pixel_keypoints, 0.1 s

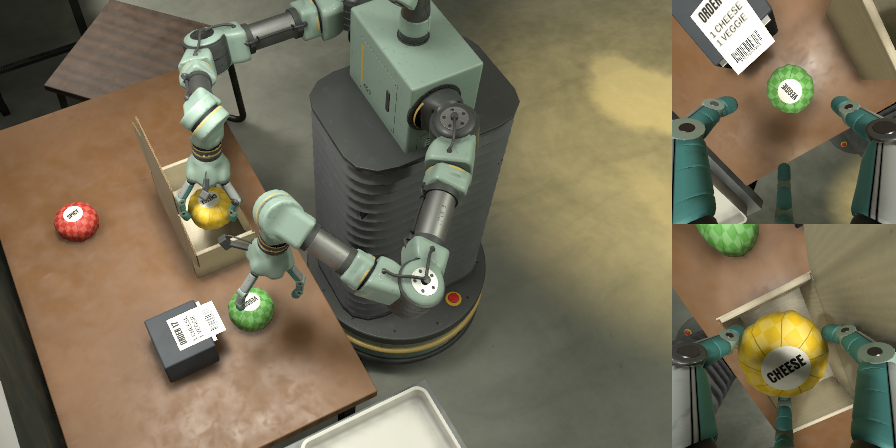R -269 -40 1730, -7 69 72, -88 -38 28, 93, tips 0 -55 147, 48 27 147, -45 26 146. L -145 122 1617, -18 58 79, -34 -80 50, 115, tips 0 66 146, 57 -33 146, -57 -33 146. Base. Camera 1553, 0 -56 -83

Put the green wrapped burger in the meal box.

R372408500394484501356458498t500509499i488494499m512494499 L431537502410547501438631501t500499500i500500500m500500500 B500500500
